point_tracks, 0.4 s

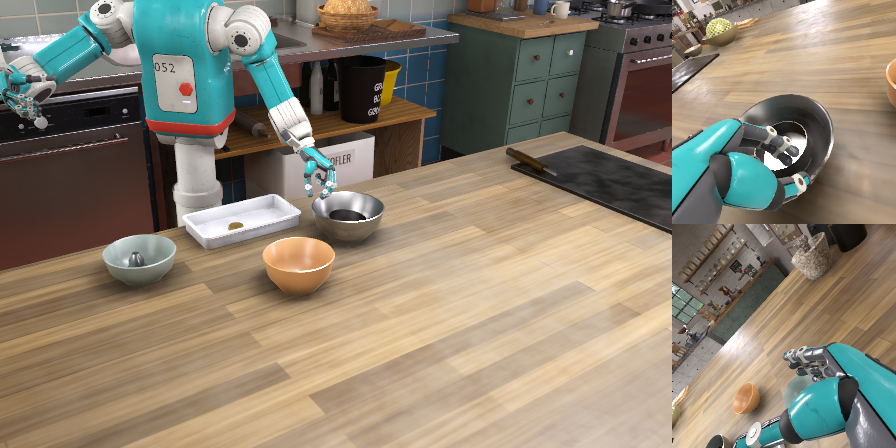R -485 -220 1096, 100 6 -2, -6 73 -68, 63, tips 10 -8 81, 14 69 82, 3 70 83, -8 70 80, -19 69 68. L -37 -58 1261, -16 99 -7, -99 -15 8, 12, tips 10 -20 82, 15 -42 83, 5 -42 83, -7 -26 43, -14 -26 39. Camera 591, 2 -90 -44
0: (-29.4, 86.1, 1.099)
1: (50.9, 75.5, 1.124)
2: (32.7, 105.7, 1.068)
3: (0.010, -0.008, 0.081)
4: (0.014, 0.069, 0.082)
5: (0.003, 0.070, 0.083)
6: (-0.008, 0.070, 0.080)
7: (-0.019, 0.069, 0.068)
10: (325.7, 131.1, 1.270)
11: (307.5, 191.3, 1.263)
12: (324.1, 193.7, 1.260)
13: (0.010, -0.020, 0.082)
14: (0.015, -0.042, 0.083)
15: (0.005, -0.042, 0.083)
16: (-0.007, -0.026, 0.043)
17: (-0.014, -0.026, 0.039)

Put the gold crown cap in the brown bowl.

0: (-29.6, 86.0, 1.099)
1: (50.7, 75.4, 1.124)
2: (32.5, 105.5, 1.068)
10: (298.9, 139.8, 1.292)
11: (272.1, 195.1, 1.275)
12: (287.2, 198.8, 1.265)
13: (0.010, -0.019, 0.082)
15: (0.005, -0.043, 0.082)
16: (-0.007, -0.027, 0.044)
